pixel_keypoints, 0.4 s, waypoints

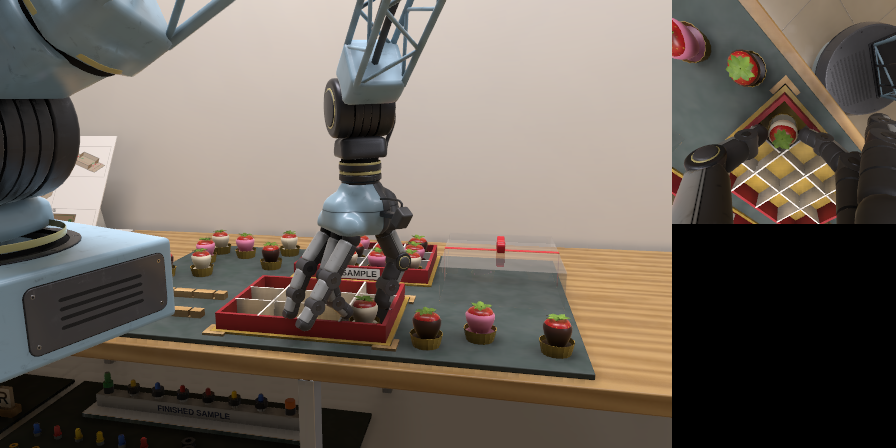R 40 111 873, 3 98 21, -86 14 -49, 41, tips 0 -34 176, 30 113 167, 0 30 178, -30 104 171. Camera 353, -2 -98 -21

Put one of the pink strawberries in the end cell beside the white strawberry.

R534464491557578495515593487t500493500i500512491m500508500r500519487
